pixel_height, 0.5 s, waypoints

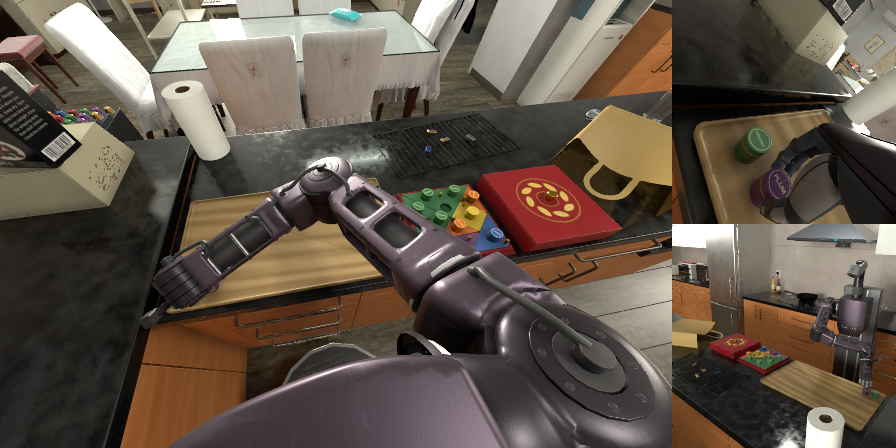R -299 510 190, 0 100 0, -64 0 77, 26, tips 12 17 105, 20 55 106, 5 56 105, -8 34 55, -18 33 49. Base. Head -19 56. Camera 547, 0 83 56, 100 0 0

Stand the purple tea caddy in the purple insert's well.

R199274071500500500484t501515497i499491498m500495498r500500496l501500496 B500500500
